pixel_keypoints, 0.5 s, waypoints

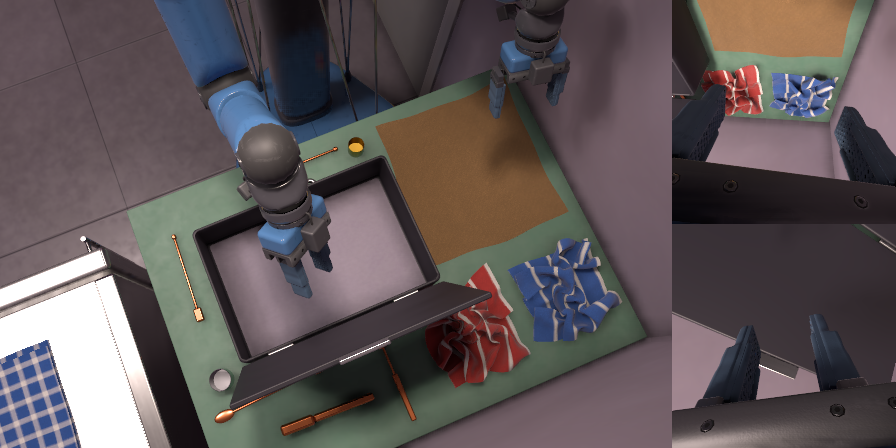R -35 75 917, 22 73 65, 53 -65 54, 44. L 330 -214 1101, 9 59 80, 97 -22 5, 94. Base. Camera 1339, 0 -22 -97

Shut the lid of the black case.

R471519469487633467498582477 L703215511720290511658303513 B500500500
